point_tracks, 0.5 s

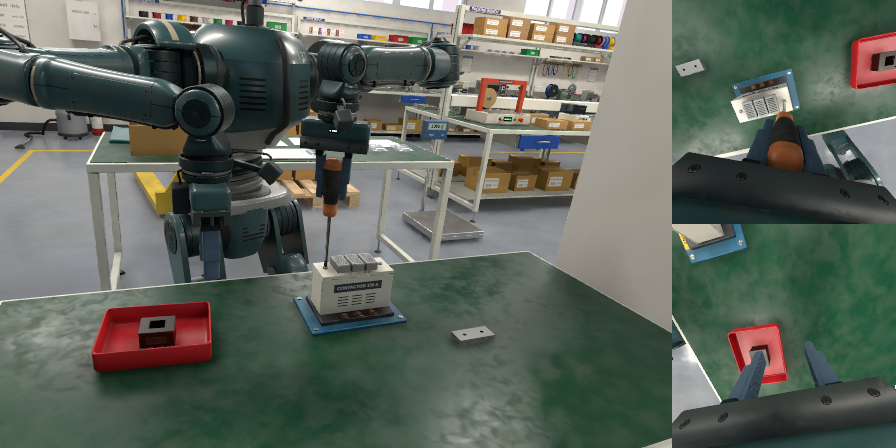R -179 52 641, -7 93 35, 35 35 -87, 52. L -8 -57 783, -8 93 35, -99 -12 9, 29. Base. Camera 470, 8 -93 -35
0: (206.2, 177.7, 0.599)
1: (205.8, 249.8, 0.672)
2: (211.1, 271.3, 0.609)
10: (336.1, 119.4, 0.741)
11: (316.6, 188.2, 0.786)
12: (344.7, 191.4, 0.781)
base: (0.000, 0.000, 0.000)

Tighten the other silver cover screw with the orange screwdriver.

0: (206.4, 177.7, 0.598)
1: (205.9, 249.8, 0.672)
2: (211.1, 271.4, 0.609)
10: (336.1, 120.7, 0.742)
11: (328.9, 189.2, 0.793)
12: (333.0, 192.7, 0.775)
